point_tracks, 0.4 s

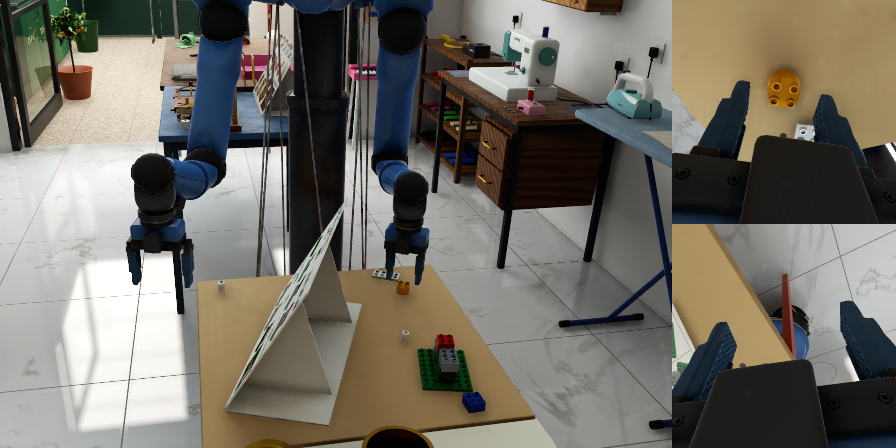R -346 108 1369, -2 91 41, -100 -5 5, 94. L 161 122 1627, -3 91 41, -95 -16 28, 58. Base. Camera 825, 2 -91 -41
0: (156.7, 222.4, 1.319)
1: (189.8, 278.7, 1.366)
2: (133.6, 275.6, 1.372)
10: (406.6, 228.7, 1.578)
11: (387.1, 271.6, 1.638)
12: (419.2, 277.5, 1.616)
base: (0.000, 0.000, 0.000)

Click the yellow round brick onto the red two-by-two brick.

10: (405.9, 237.9, 1.588)
11: (386.5, 280.2, 1.648)
12: (418.4, 286.2, 1.626)
